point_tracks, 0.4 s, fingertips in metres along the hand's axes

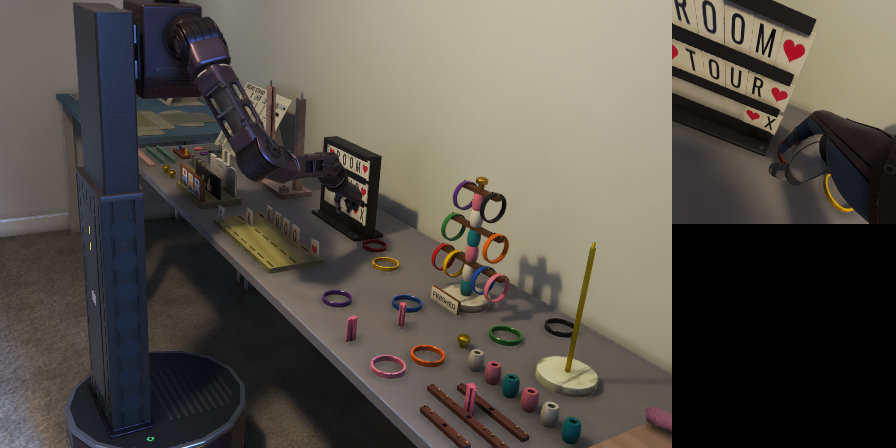R 23 -40 1952, -19 75 63, 92 -10 39, 7, tips 12 25 105, 13 54 105, 6 36 60, -8 34 54, -18 33 49. Base. Camera 738, 6 -94 -35
0: (352.0, 175.1, 1.876)
1: (338.9, 209.3, 1.947)
2: (347.7, 208.5, 1.957)
3 thumb: (0.012, 0.025, 0.105)
4 index: (0.013, 0.054, 0.105)
5 middle: (0.006, 0.036, 0.060)
6 ring: (-0.008, 0.034, 0.054)
7 little: (-0.018, 0.033, 0.049)
base: (0.000, 0.000, 0.000)

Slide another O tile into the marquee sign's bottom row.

0: (316.1, 170.6, 1.883)
1: (303.9, 205.1, 1.952)
2: (312.7, 204.3, 1.963)
3 thumb: (0.012, 0.025, 0.104)
4 index: (0.013, 0.053, 0.105)
5 middle: (0.006, 0.036, 0.062)
6 ring: (-0.008, 0.034, 0.056)
7 little: (-0.018, 0.033, 0.050)
